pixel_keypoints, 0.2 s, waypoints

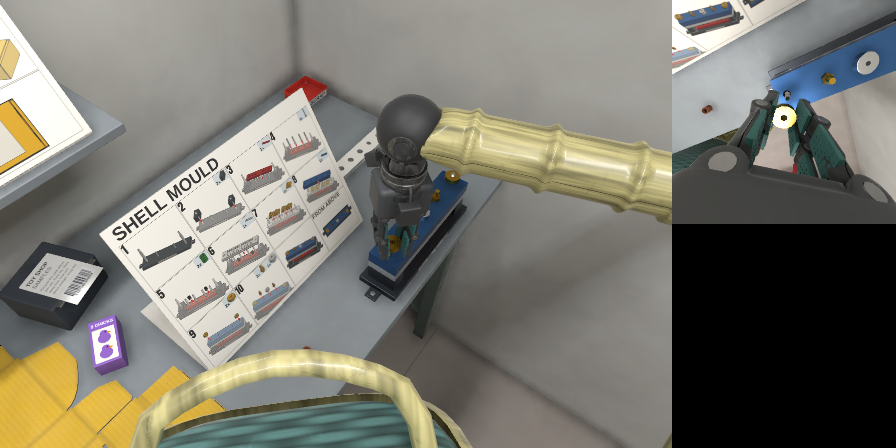R 93 27 791, -1 64 77, 98 -16 14, 24. Camera 778, 0 -63 -78

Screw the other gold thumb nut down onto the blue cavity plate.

R561443513543521512564515511
